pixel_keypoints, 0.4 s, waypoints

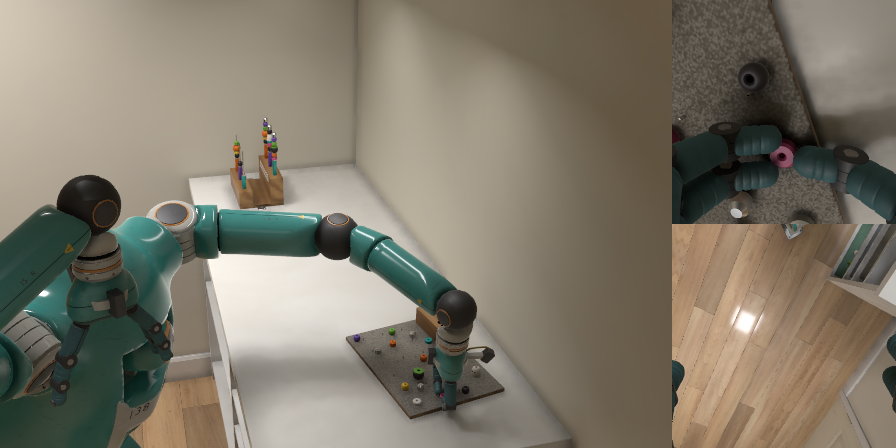R -291 190 1012, -1 90 43, 71 -30 63, 126, tips 0 -75 146, 12 74 147, -12 74 147. L 213 342 1526, -1 81 59, 1 59 -81, 7, tips 0 14 128, 12 -10 131, -12 -10 131. Base. Camera 1772, 0 -90 -43

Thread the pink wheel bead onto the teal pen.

R266596501225751501325682500 L613686498607756500606744496t500498500i500502498m500502499 B500500500
